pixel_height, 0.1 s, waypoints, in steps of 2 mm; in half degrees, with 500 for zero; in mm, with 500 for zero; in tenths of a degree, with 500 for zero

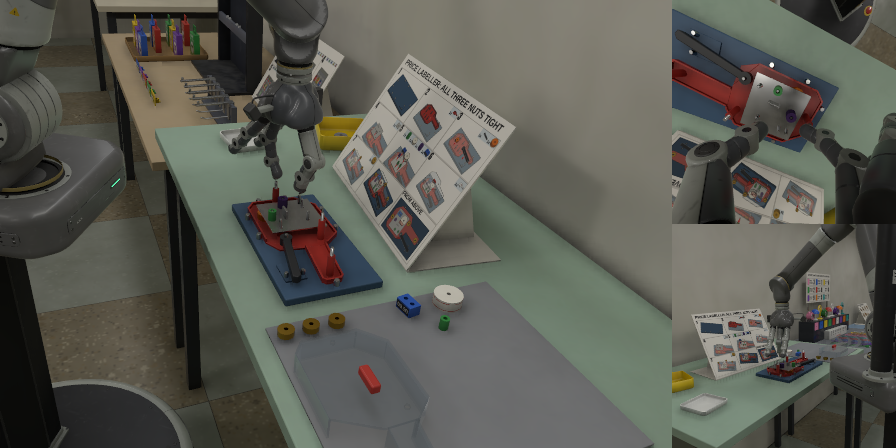R -44 481 978, 0 100 0, -70 0 72, 42, tips 0 -34 176, 30 125 157, 0 32 178, -30 125 157. Base. Camera 1450, 5 51 86, 100 -9 0

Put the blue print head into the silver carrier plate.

R293175486500574500501t500500500i500500500m500500500r500499501
